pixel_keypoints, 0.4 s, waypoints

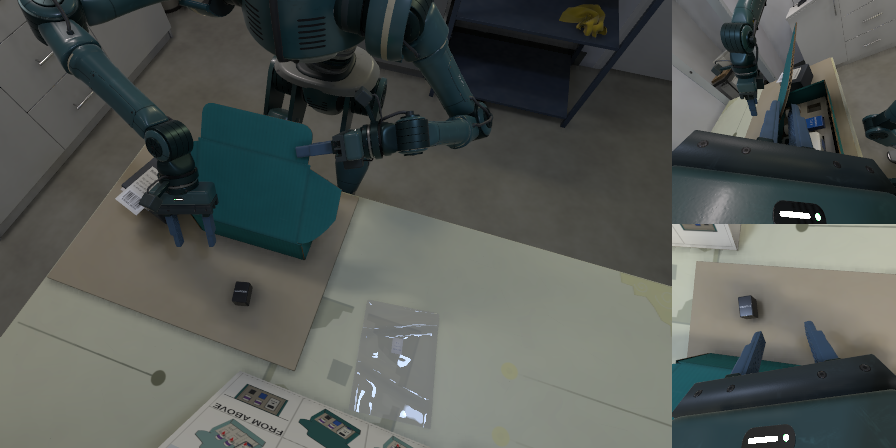R -287 32 749, 1 85 53, -100 0 1, 56. L -63 -144 721, -96 8 25, 21 -32 92, 14. Base. Camera 810, -1 -46 -89

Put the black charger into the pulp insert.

R387494472414573472376569477 L527377500470388496466391504 B500500500
